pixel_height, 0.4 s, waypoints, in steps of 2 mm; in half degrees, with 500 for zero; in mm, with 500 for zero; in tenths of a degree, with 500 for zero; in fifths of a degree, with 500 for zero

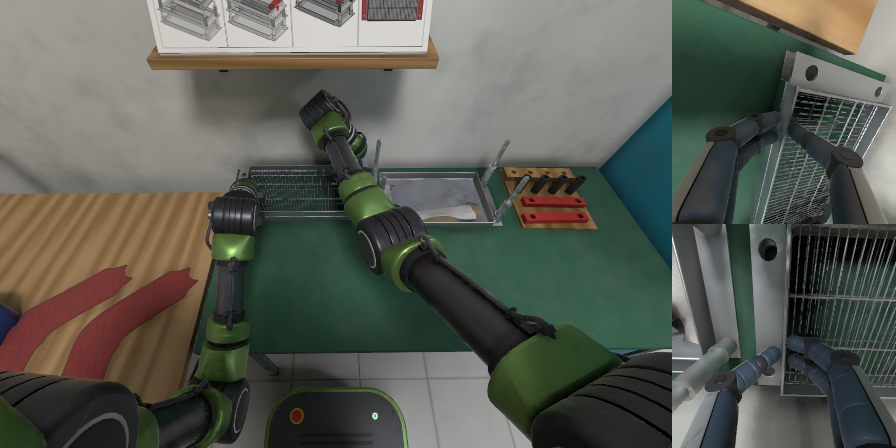R 36 633 602, 0 100 0, -99 0 -14, 7, tips 0 -12 146, 12 11 147, -12 11 147. L -212 636 482, -5 93 37, -14 -37 92, 8, tips 0 12 145, 12 -12 146, -12 -13 147. Base. Head 0 55. Camera 1474, 0 82 57, 100 0 0

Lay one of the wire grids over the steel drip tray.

R347178420500500500493t500507498i500493498m500493498 L256211419500500500495t500499500i500504500m500499500 B500500500
